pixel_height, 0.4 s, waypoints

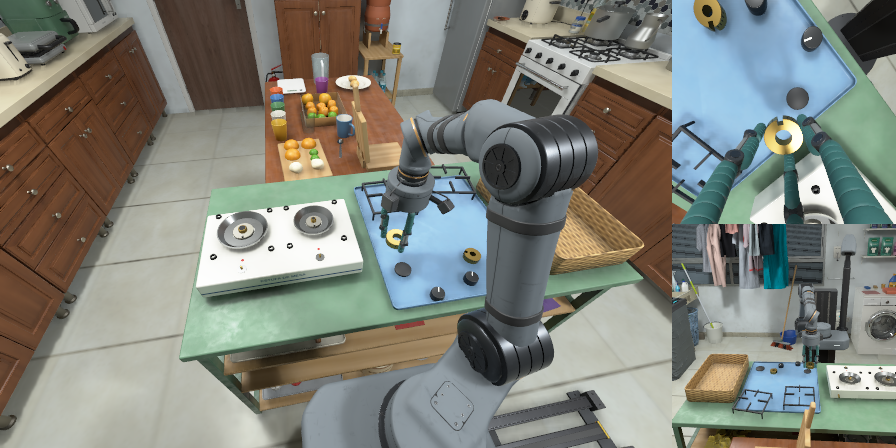R 163 574 488, 0 100 0, 15 0 -99, 57. Base. Head -10 47. Camera 668, 0 73 68, 100 0 0

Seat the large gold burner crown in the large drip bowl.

R342225122500541500495 B500500500
